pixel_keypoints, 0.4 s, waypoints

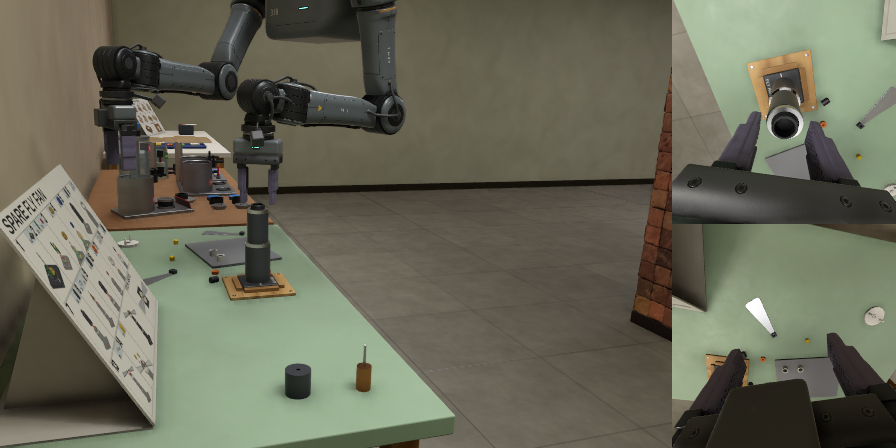R -471 -136 1284, -3 97 23, -61 -20 76, 94. L -164 -56 1240, -3 97 23, -100 -5 7, 51. Base. Camera 438, 3 -97 -23

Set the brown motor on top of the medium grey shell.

L447381394429477381467476389 B500500500
